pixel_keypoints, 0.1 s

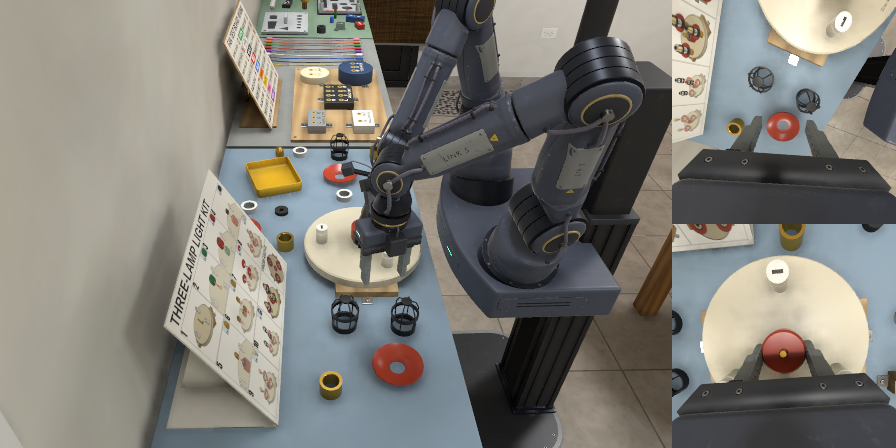R 67 12 1261, -28 77 58, -5 -61 79, 56. L 89 91 999, -3 79 61, 95 -18 27, 62. Base. Camera 854, 2 -79 -61

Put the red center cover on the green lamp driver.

R544448503529522507526497499 L552495500 B500500500
